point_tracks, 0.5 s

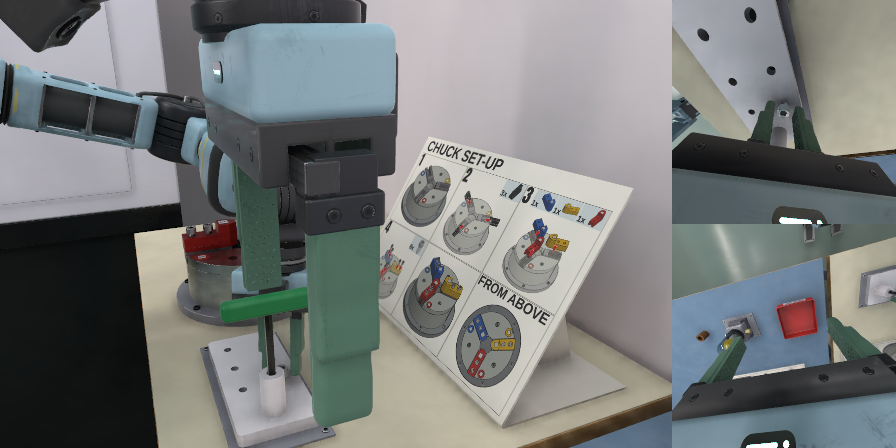R -20 41 242, 2 95 31, -36 -28 89, 110. L -68 174 665, 0 99 12, 99 2 -14, 25. Base. Camera 413, -2 -95 -31
0: (277.0, 32.4, 0.204)
1: (345.9, 393.0, 0.184)
2: (258.7, 262.6, 0.299)
10: (279.8, 268.2, 0.650)
11: (298.5, 363.1, 0.662)
12: (263.6, 361.2, 0.668)
base: (0.000, 0.000, 0.000)

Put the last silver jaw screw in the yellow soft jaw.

0: (277.1, 32.6, 0.205)
1: (345.8, 393.0, 0.184)
2: (258.7, 262.7, 0.299)
10: (279.8, 268.5, 0.650)
11: (289.0, 362.9, 0.664)
12: (273.2, 362.0, 0.666)
